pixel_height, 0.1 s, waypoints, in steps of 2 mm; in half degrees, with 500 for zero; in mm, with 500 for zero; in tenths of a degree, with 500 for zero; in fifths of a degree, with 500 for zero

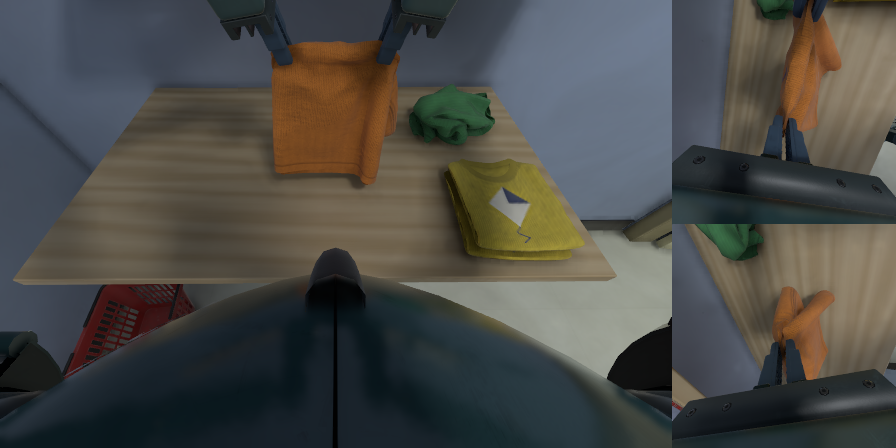R 67 150 389, -17 90 41, 1 42 -91, 7. L -70 150 386, 18 89 41, -1 42 -91, 7. Base. Head 0 55. Camera 1183, 0 82 57, 100 0 0

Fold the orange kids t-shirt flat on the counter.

R386044518500500501499 L282045519500500500499 B500499500 E501498
